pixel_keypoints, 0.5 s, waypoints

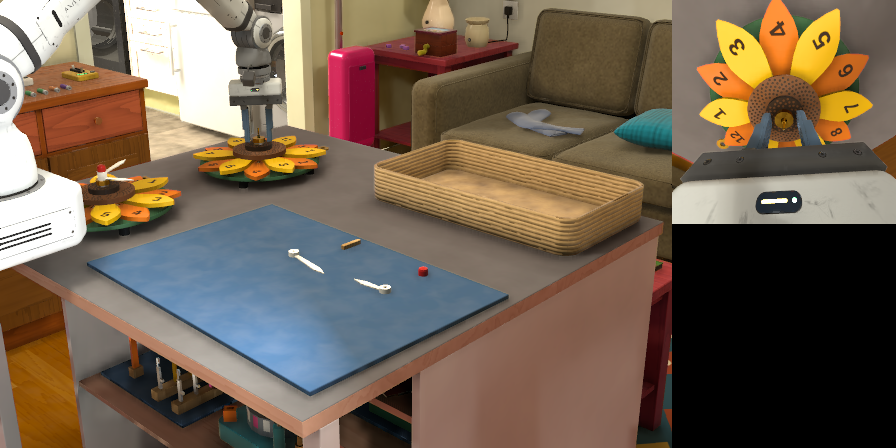R -168 -191 2015, 3 93 36, -100 4 -2, 36. Base. Camera 625, -2 -93 -36

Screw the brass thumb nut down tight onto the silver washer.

R419286500429362511416372489
